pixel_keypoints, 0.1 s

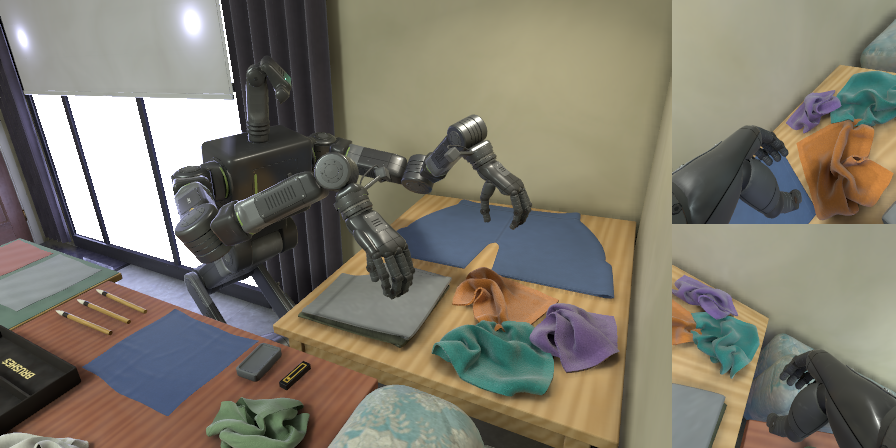R 97 106 856, 7 92 40, 67 25 -70, 49, tips 15 15 124, 21 79 125, 4 79 125, -12 80 122, -28 82 109. L 390 -9 1095, 7 92 40, -73 -22 64, 50, tips 15 -14 124, 21 -79 125, 4 -79 125, -12 -80 122, -28 -82 109. Base. Camera 1413, -7 -92 -40

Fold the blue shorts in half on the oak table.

R548495500535574502566594498t500500500i500500500m500500500r500500500l500500500 L666420500650488498675497502t500500500i500500500m500500500r500500500l500500500 B503501505
